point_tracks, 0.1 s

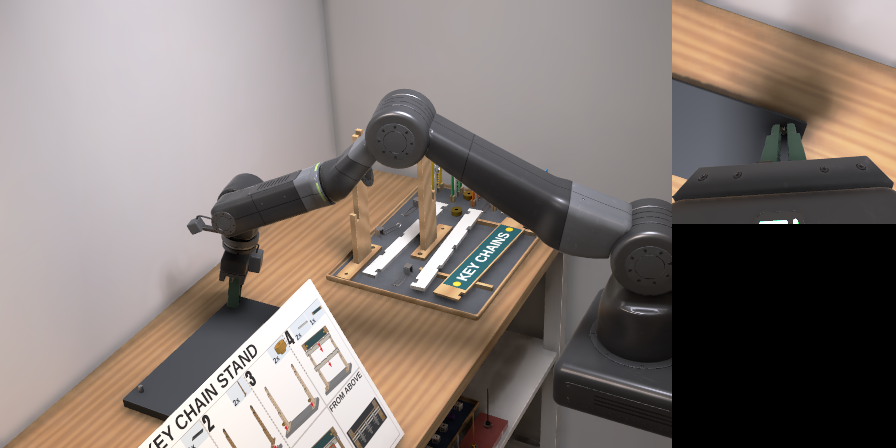R -196 144 1897, -13 85 51, 12 -50 86, 9. Base. Camera 1107, -8 -86 -51
0: (238.3, 245.3, 1.836)
1: (231.8, 301.7, 1.885)
2: (234.9, 293.2, 1.909)
base: (0.000, 0.000, 0.000)

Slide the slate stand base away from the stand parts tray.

0: (242.9, 235.1, 1.864)
1: (237.2, 288.8, 1.920)
2: (239.5, 282.9, 1.937)
